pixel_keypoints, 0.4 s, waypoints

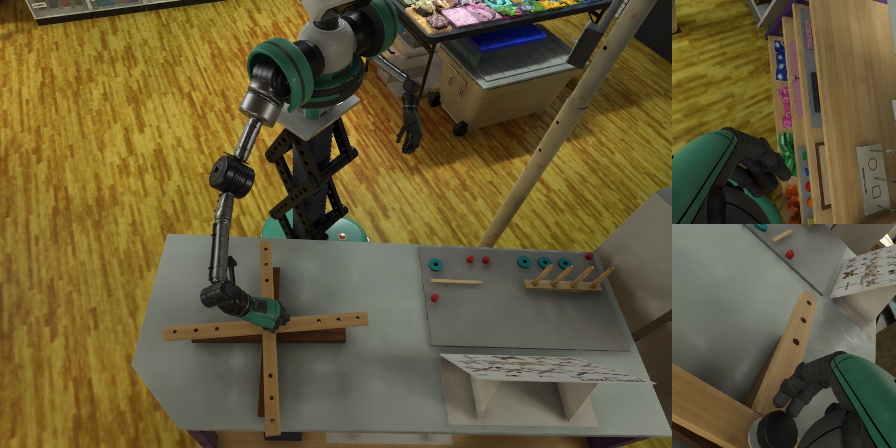R -185 262 1184, -8 59 81, 99 -1 10, 43, tips 15 18 124, 23 76 125, 7 75 125, -10 40 66, -22 39 60. L 257 -296 1647, -53 84 -15, -65 -51 -57, 52, tips 15 -13 124, 21 -80 125, 4 -81 125, -12 -80 121, -27 -83 110. Base. Camera 2077, 8 -59 -80

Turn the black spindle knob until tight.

R429613499421642500441641499t500504500i500497500m500497500r500500500l500500500 L582344500561373500572391500t500501500i500500500m500499500r500500500l500501500 B500500500
